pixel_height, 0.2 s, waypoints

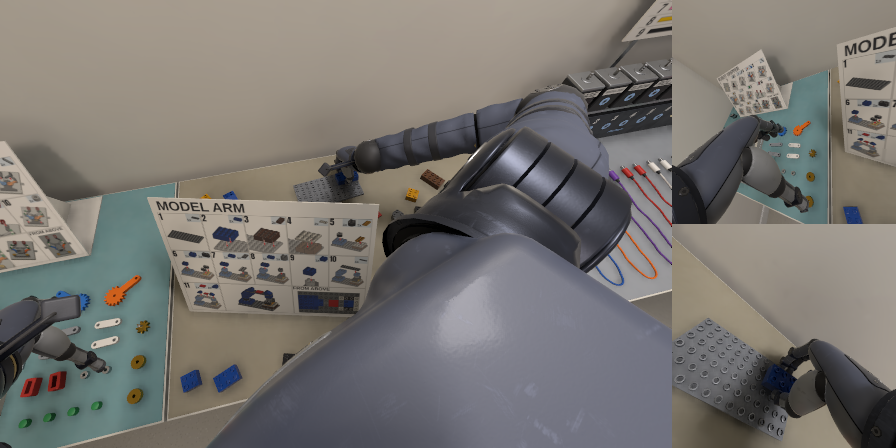R 27 663 516, 0 100 1, -33 -1 94, 25, tips 15 28 124, 24 68 125, 7 68 125, -10 43 56, -22 42 51. L -379 438 51, 0 100 0, 72 0 -69, 96, tips 15 12 123, 21 -106 124, 4 -106 125, -13 -107 122, -28 -104 102. Base. Head -46 62. Camera 687, 0 88 47, 100 0 0

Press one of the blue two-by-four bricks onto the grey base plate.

R345180007500500500485t505538482i497479493m499480492r500499500l500500500 L078332249500500500500 B500500500
